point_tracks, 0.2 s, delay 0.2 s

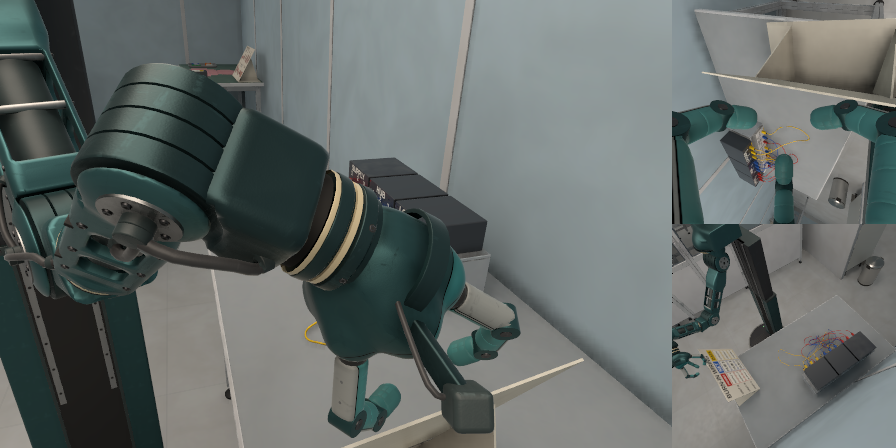R 60 105 358, 30 63 71, -95 13 29, 53, tips 0 -35 141, 30 17 140, -30 17 140. Base. Camera 596, 3 -90 -42
0: (374.7, 272.6, 0.272)
1: (460.1, 355.2, 0.347)
2: (366.2, 359.9, 0.368)
3: (0.000, -0.035, 0.141)
4: (0.030, 0.017, 0.140)
5: (-0.030, 0.017, 0.140)
base: (0.000, 0.000, 0.000)

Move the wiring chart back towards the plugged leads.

0: (372.3, 316.4, 0.295)
1: (452.7, 383.4, 0.371)
2: (365.1, 384.0, 0.393)
4: (0.030, 0.018, 0.140)
5: (-0.031, 0.018, 0.141)
